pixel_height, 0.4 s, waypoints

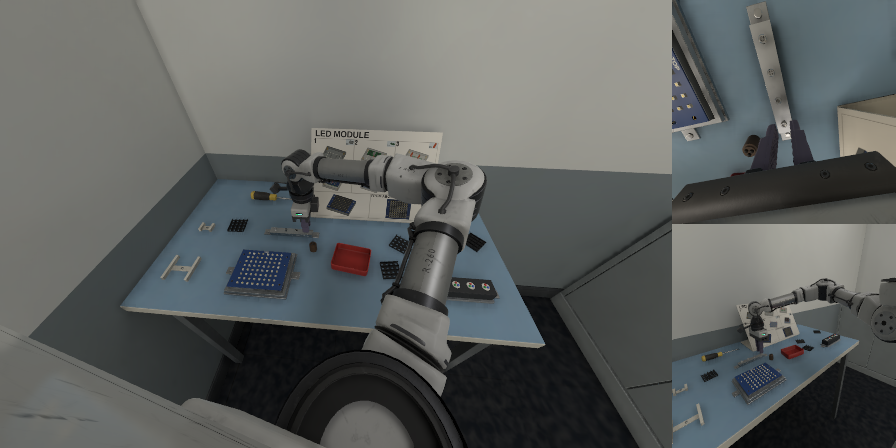R -97 534 500, 0 100 0, 8 0 100, 18. Base. Camera 579, 0 72 69, 100 0 0

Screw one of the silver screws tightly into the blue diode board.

R306229024500501500500 B500500500
